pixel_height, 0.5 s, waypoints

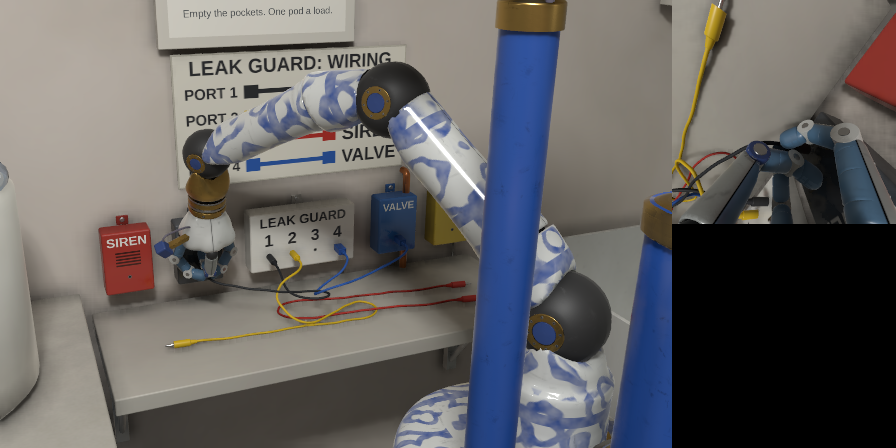R -214 550 1196, -9 96 27, -34 -28 90, 14, tips 0 29 102, 8 0 127, -8 0 127. Camera 613, 0 35 94, 100 -1 0

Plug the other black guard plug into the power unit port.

R203276063501499500499t500500500i483500488m517499488
